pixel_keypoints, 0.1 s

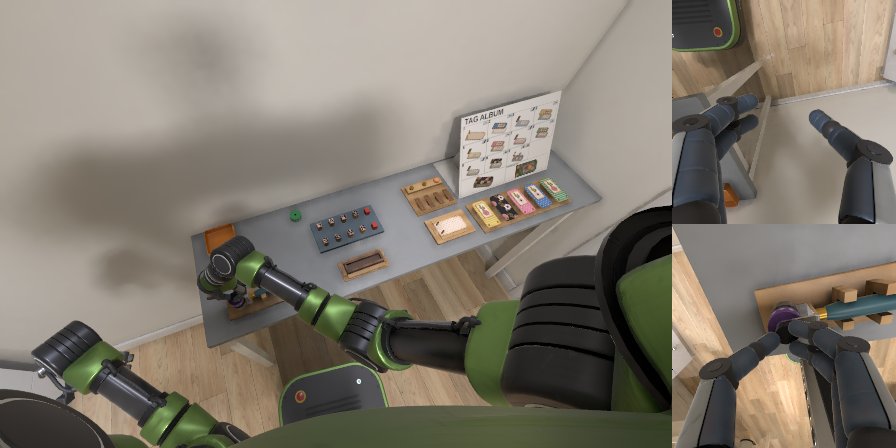R -298 203 840, 0 52 86, 96 -23 14, 8, tips 0 -13 145, 12 13 146, -12 12 145. L -546 343 715, 0 52 86, -100 6 -4, 51, tips 0 34 145, 12 -33 146, -12 -33 146. Base. Camera 922, 0 -52 -86

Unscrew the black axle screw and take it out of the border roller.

R381583502392608500399602503t500504499i500495500m500499499 L238700500263711500290707500t500500500i500500500m500500500 B500500500
